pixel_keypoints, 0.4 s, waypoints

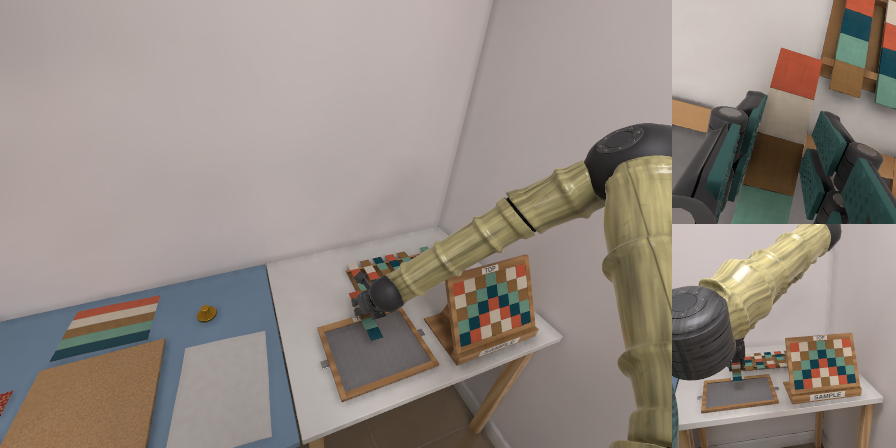R 87 256 887, -17 39 91, 95 -18 25, 37. Base. Camera 802, 0 -83 -56

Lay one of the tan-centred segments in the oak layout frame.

R516668369499673386515666385 B500500500
